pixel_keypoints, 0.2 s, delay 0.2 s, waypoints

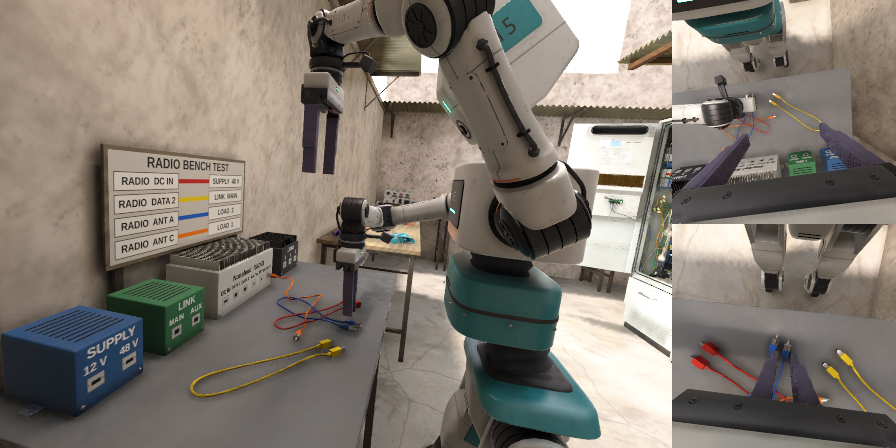R 34 220 865, -4 99 14, -29 12 -95, 22. L -32 -114 674, -8 99 14, -24 12 -96, 128. Base. Camera 397, 8 -99 -14

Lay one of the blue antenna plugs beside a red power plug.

R514562496514624495510633496 L487323500 B500500500
